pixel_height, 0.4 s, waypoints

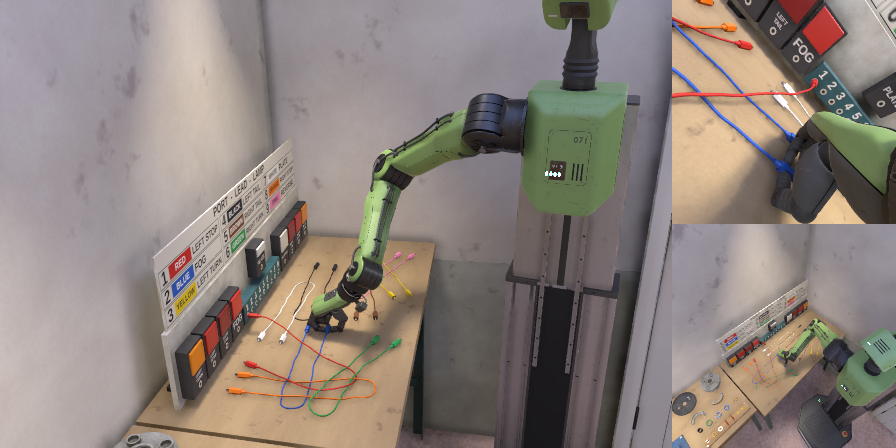R -61 881 1370, 0 98 21, -99 -3 17, 2, tips 18 34 105, 19 58 107, 6 43 72, -10 41 64. Base. Camera 877, -2 39 92, 100 4 0

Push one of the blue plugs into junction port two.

R326329003500500500499t501507497i501494497m500500495r500500496
